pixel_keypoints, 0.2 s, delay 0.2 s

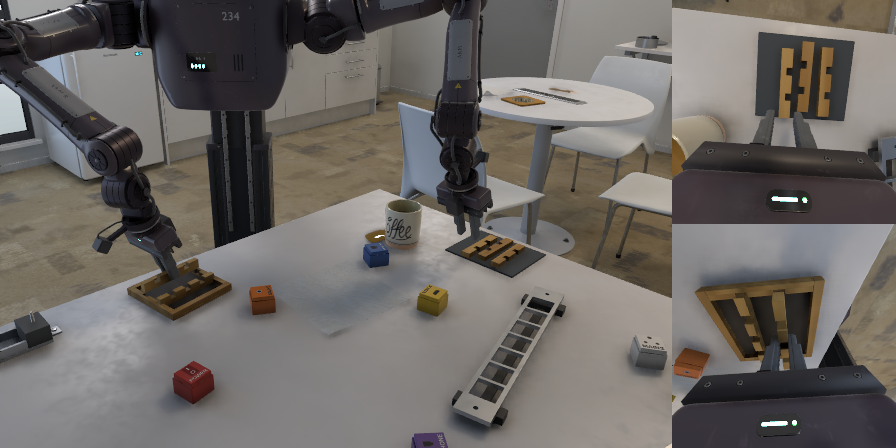R -333 94 1200, 20 74 64, -78 -27 56, 11. L 295 15 1330, 23 77 60, 69 30 -66, 27. Base. Camera 640, 1 -91 -42

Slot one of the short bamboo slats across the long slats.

R311502500337571503332566497 L626454505640522506623512506 B500500500
